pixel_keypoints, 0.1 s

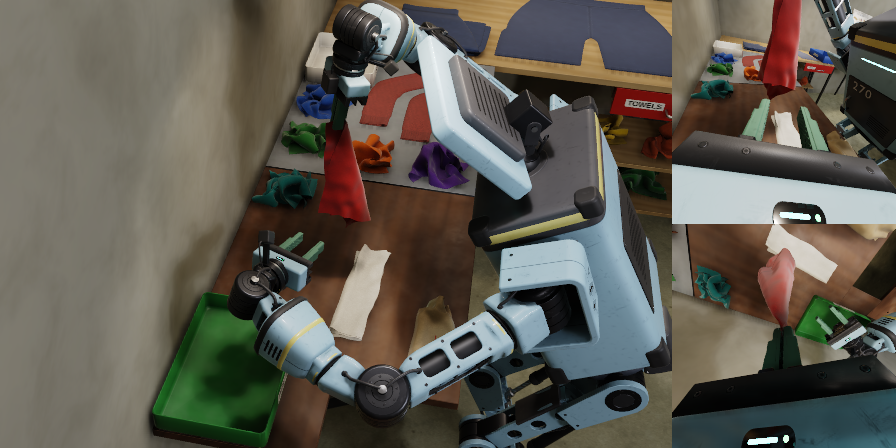R 2 -204 1676, -18 76 63, 40 64 -66, 2. L -56 40 1701, 51 -44 74, 86 37 -37, 40. Base. Camera 1387, 3 -75 -67

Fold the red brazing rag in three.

R511269500499343499501351501 L437566504483533503459516503
